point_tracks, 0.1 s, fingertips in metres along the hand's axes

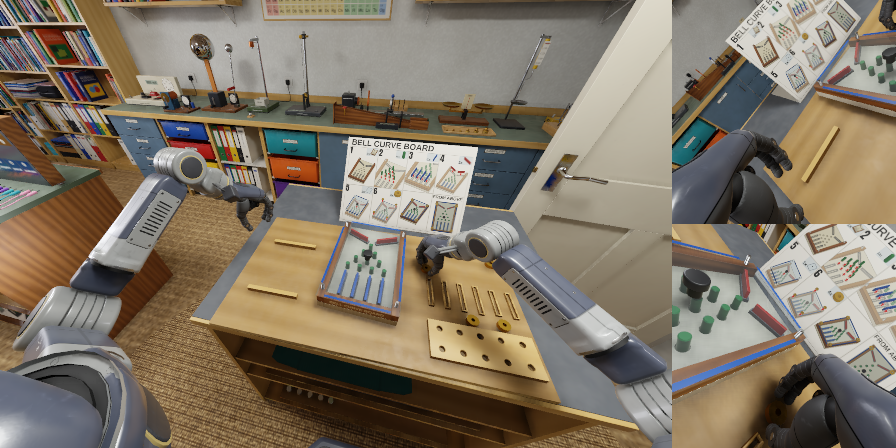R 262 120 669, 0 76 65, -22 -63 74, 30, tips 15 24 124, 24 69 126, 6 69 126, -10 40 66, -21 39 60. L -216 -7 641, 0 76 65, -61 52 -60, 39, tips 15 -20 125, 24 -74 125, 6 -73 125, -10 -41 66, -21 -40 59. Base. Camera 563, 0 -76 -65
0: (438.1, 234.5, 0.590)
1: (430.7, 271.7, 0.650)
2: (421.8, 258.4, 0.687)
3 thumb: (0.015, 0.024, 0.124)
4 index: (0.024, 0.069, 0.126)
5 middle: (0.006, 0.069, 0.126)
6 ring: (-0.010, 0.040, 0.066)
7 little: (-0.021, 0.039, 0.060)
10: (246.1, 182.5, 0.563)
11: (248.0, 226.1, 0.623)
12: (265.2, 215.2, 0.659)
13 thumb: (0.015, -0.020, 0.125)
14 index: (0.024, -0.074, 0.125)
15 middle: (0.006, -0.073, 0.125)
16 ring: (-0.010, -0.041, 0.066)
17 little: (-0.021, -0.040, 0.059)
base: (0.000, 0.000, 0.000)

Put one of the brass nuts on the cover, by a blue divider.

0: (437.8, 236.3, 0.595)
1: (429.6, 271.8, 0.658)
2: (422.3, 260.9, 0.688)
3 thumb: (0.015, 0.029, 0.124)
4 index: (0.024, 0.063, 0.126)
5 middle: (0.006, 0.063, 0.126)
10: (246.1, 182.6, 0.563)
11: (248.0, 226.1, 0.623)
12: (265.2, 215.2, 0.659)
14 index: (0.024, -0.073, 0.125)
15 middle: (0.006, -0.074, 0.125)
17 little: (-0.022, -0.040, 0.058)
